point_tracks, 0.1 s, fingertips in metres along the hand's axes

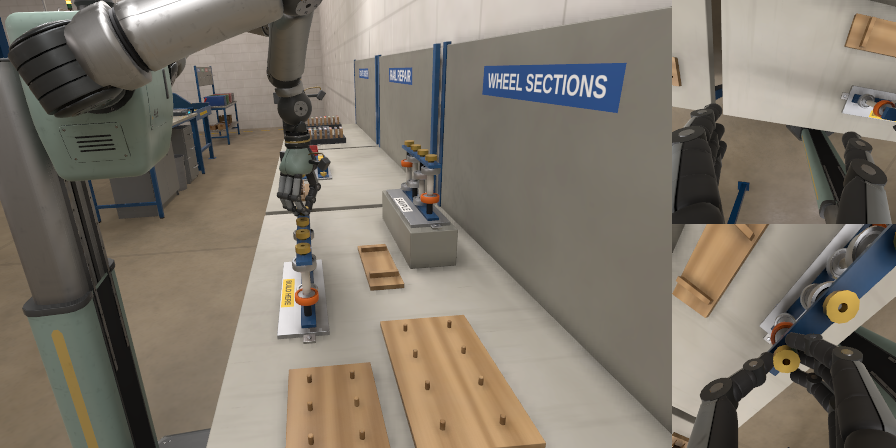R -80 -42 1020, 5 94 35, -63 30 -71, 24, tips 0 -19 145, 23 11 144, 0 23 147, -23 13 145. L -117 -252 1233, 5 94 35, 17 34 -93, 126, tips 0 76 145, 23 -74 147, 0 -74 147, -23 -74 147. Base. Camera 488, -5 -94 -35
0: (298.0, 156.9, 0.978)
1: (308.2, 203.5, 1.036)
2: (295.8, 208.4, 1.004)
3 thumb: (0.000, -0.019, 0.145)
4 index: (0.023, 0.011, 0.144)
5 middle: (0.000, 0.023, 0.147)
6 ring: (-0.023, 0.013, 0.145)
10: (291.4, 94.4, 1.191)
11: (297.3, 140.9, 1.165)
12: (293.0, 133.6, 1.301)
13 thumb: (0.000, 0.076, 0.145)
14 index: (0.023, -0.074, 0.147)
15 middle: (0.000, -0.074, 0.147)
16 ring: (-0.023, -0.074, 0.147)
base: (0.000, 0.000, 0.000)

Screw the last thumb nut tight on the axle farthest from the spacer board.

0: (298.0, 157.0, 0.976)
1: (307.7, 205.1, 1.023)
2: (296.5, 207.0, 1.013)
3 thumb: (0.000, -0.014, 0.143)
4 index: (0.023, 0.013, 0.145)
5 middle: (0.000, 0.015, 0.145)
6 ring: (-0.023, 0.016, 0.146)
10: (291.5, 94.4, 1.191)
11: (297.4, 140.9, 1.165)
12: (293.0, 133.6, 1.300)
